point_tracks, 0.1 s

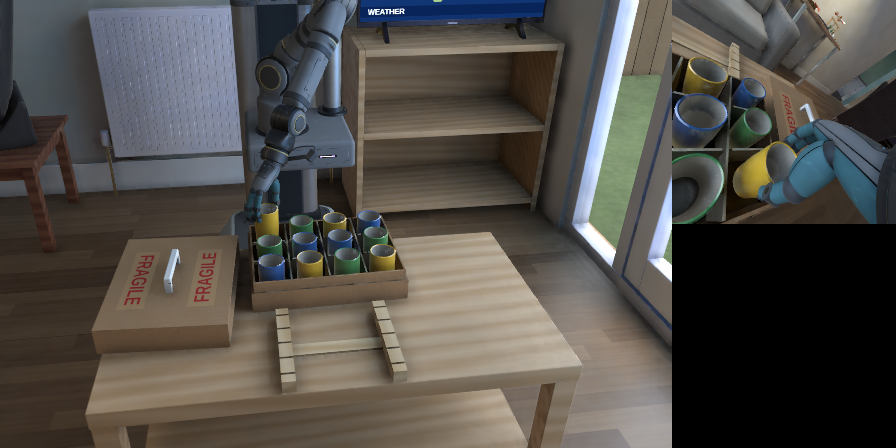R -160 -25 1420, 0 87 49, -59 40 -70, 46, tips 12 7 105, 17 66 105, 3 66 105. Base. Camera 1256, 0 -87 -49
0: (261.4, 164.1, 1.361)
1: (274.3, 206.7, 1.444)
2: (254.8, 218.0, 1.397)
3: (0.012, 0.007, 0.105)
4: (0.017, 0.066, 0.105)
5: (0.003, 0.066, 0.105)
base: (0.000, 0.000, 0.000)

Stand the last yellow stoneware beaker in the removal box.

0: (262.1, 178.1, 1.379)
1: (273.1, 220.8, 1.456)
2: (258.1, 229.8, 1.419)
3: (0.014, 0.025, 0.103)
4: (0.017, 0.055, 0.103)
5: (0.004, 0.059, 0.103)
